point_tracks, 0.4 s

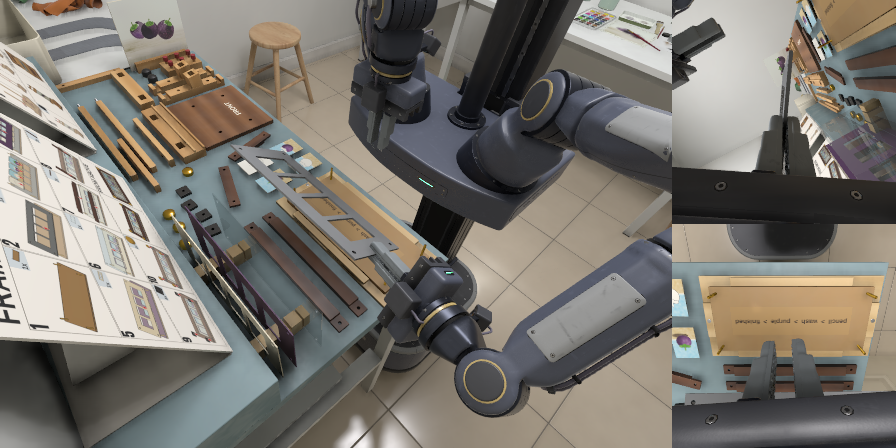R 74 -151 675, -7 64 77, 72 56 -40, 13. L 61 42 562, -50 -59 63, -46 80 39, 3. Base. Camera 634, 7 -64 -77
0: (389.4, 73.3, 0.583)
1: (370.0, 132.8, 0.682)
2: (384.6, 141.7, 0.668)
10: (430.0, 312.3, 0.487)
11: (372.5, 257.6, 0.567)
12: (380.2, 245.8, 0.558)
base: (0.000, 0.000, 0.000)

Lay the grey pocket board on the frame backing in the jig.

0: (389.4, 73.4, 0.583)
1: (370.0, 132.8, 0.682)
2: (384.6, 141.8, 0.668)
10: (442.4, 309.2, 0.561)
11: (394.0, 256.1, 0.638)
12: (398.4, 247.6, 0.626)
